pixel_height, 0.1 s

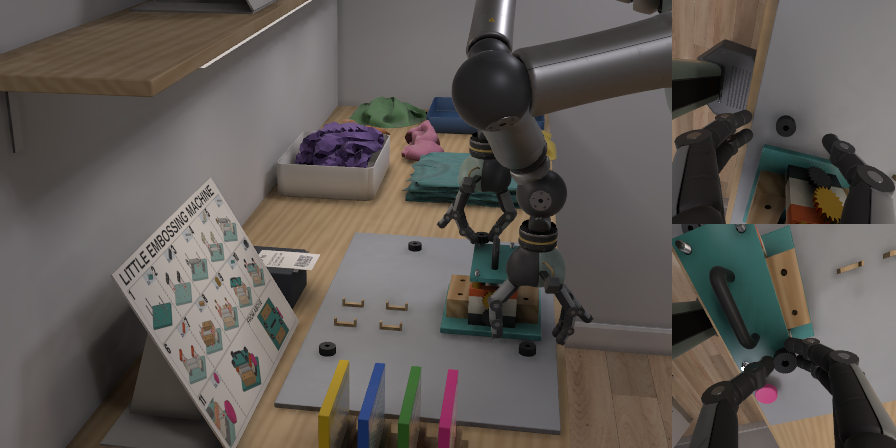R 262 626 1614, 1 100 1, -92 0 40, 22, tips 0 -19 145, 23 10 144, 0 20 147, -23 84 143. L 313 712 1399, -1 100 1, -100 -1 -2, 80, tips 0 54 145, 23 -44 147, 0 -44 147, -23 -99 133. Base. Camera 765, 0 35 94, 100 1 0

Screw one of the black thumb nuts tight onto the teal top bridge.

R481233135500500500485t500509497i500500500m500484494r500505496 L530327053500500500482t500491500i500511500m500511500r500496496 B500500500
